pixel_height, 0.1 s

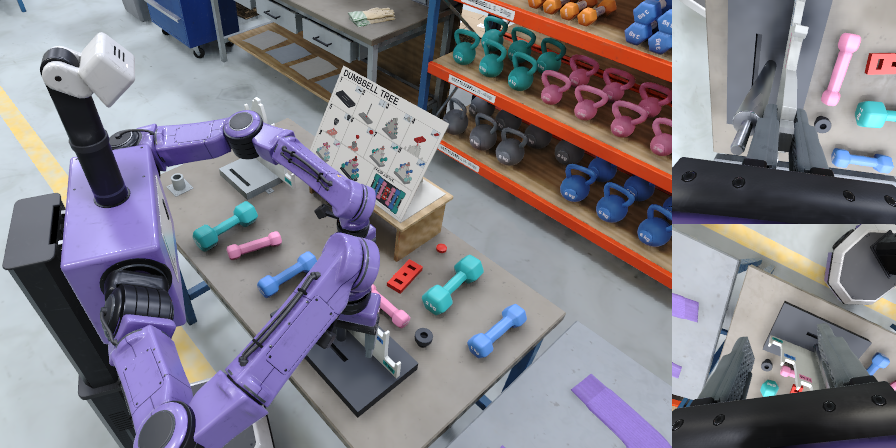R 15 779 509, 0 100 0, -97 0 26, 66. L 29 908 786, 0 100 0, 77 1 63, 16. Base. Camera 1181, -1 70 72, 100 1 0

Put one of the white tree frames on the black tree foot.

R348341402 L351270269500500500515 B500500500
